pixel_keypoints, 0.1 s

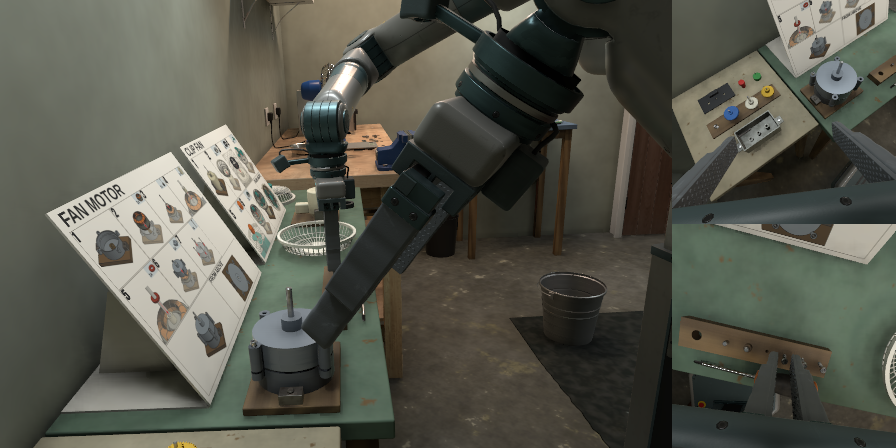R -4 71 926, 5 95 30, -8 -30 95, 17. L 25 49 396, -46 72 51, 48 -29 83, 128. Base. Camera 403, -5 -95 -30

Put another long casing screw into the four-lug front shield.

R493464501497562501496551501 L616416499563543500484653500 B500500500
